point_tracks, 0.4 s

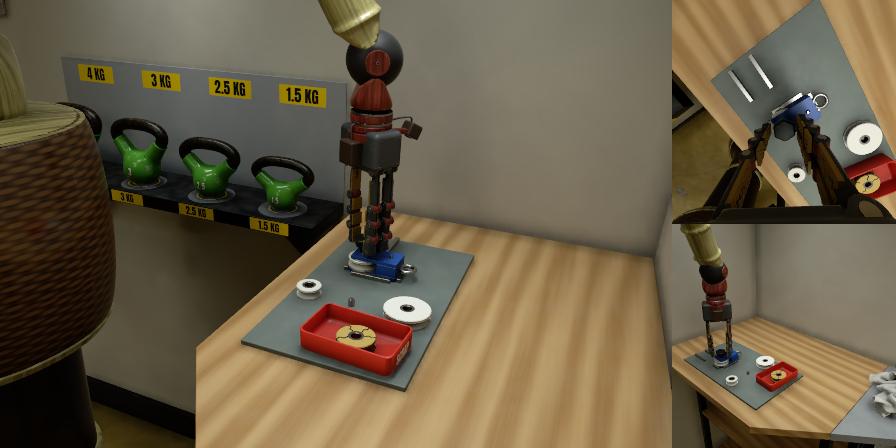R 48 18 937, -3 92 40, 57 34 -75, 42. Base. Camera 1303, 2 -92 -39
0: (368.0, 163.4, 0.890)
1: (353.0, 227.7, 0.961)
2: (376.4, 241.2, 0.914)
base: (0.000, 0.000, 0.000)

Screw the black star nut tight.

0: (368.6, 163.2, 0.890)
1: (345.7, 233.2, 0.939)
2: (384.0, 235.2, 0.936)
